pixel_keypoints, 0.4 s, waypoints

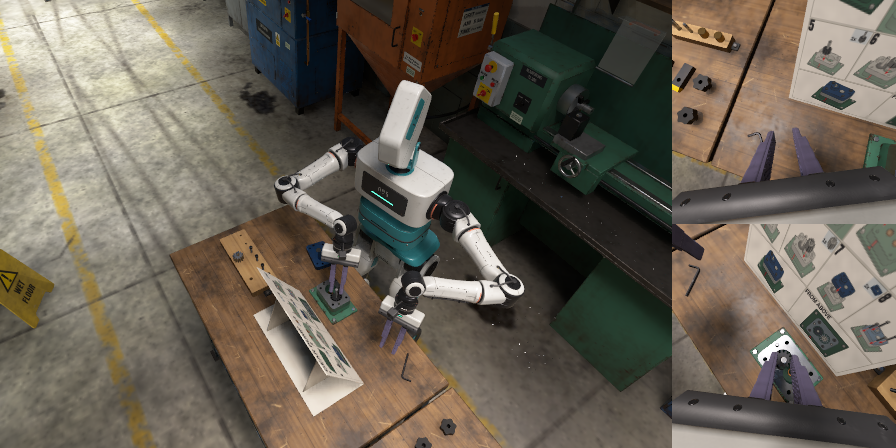R 2 230 1573, -11 87 47, -98 -18 11, 24. L 169 391 1418, -21 84 50, -86 -41 32, 32. Base. Camera 2310, 4 -66 -75

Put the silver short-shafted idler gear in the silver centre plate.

R483532497486578497472570501 L562640500 B500500500
